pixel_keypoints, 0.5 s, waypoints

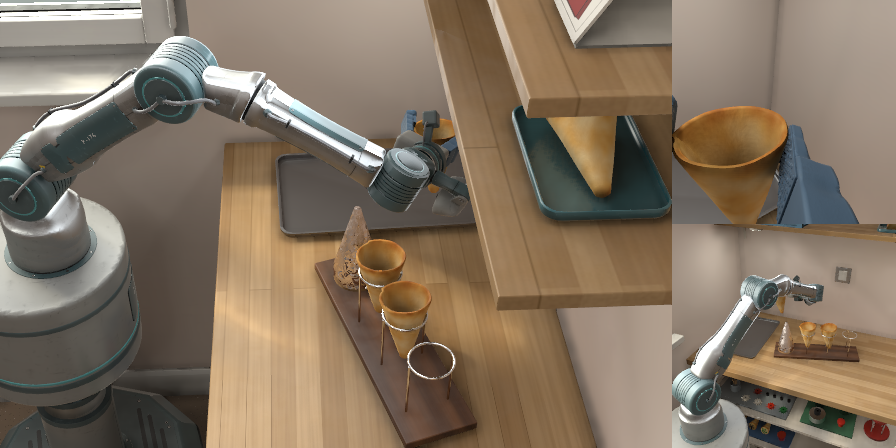R 210 -146 1724, 46 -32 83, 84 47 -28, 81. Base. Camera 1291, 0 -75 -66

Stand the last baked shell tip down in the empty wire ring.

R582469406608415405652464393 B500500500
